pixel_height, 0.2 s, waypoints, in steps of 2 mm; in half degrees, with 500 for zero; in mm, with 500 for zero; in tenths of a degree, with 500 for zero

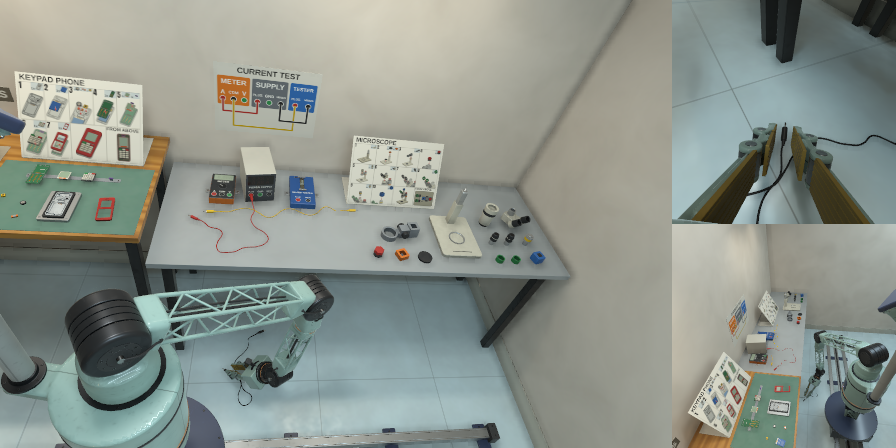R -150 1871 907, -60 72 35, 50 0 87, 26. Base. Camera 1940, 12 69 72, 98 -17 0

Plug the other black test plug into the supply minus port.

R229370020 B500500499
